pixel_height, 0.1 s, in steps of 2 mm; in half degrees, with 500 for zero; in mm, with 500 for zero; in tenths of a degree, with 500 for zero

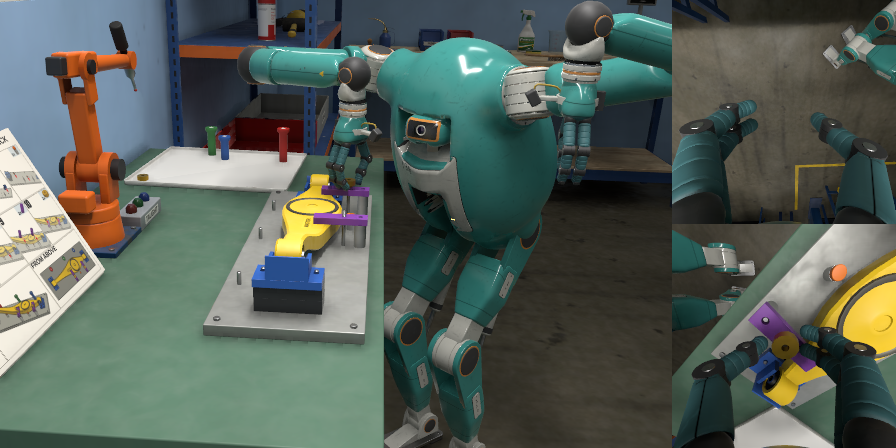R 43 430 1462, 0 100 1, -69 1 -72, 35, tips 0 -27 145, 12 25 146, -12 25 146. L 398 297 1118, -1 100 1, 15 -1 99, 59, tips 0 39 145, 12 -38 147, -12 -38 147. Base. Camera 1330, 1 34 94, 100 -3 0

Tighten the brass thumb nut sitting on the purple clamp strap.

R349179450501445499503t500499500i500501500m500502501 L565167517500500500501t500501500i500499500m500500500 B500500500
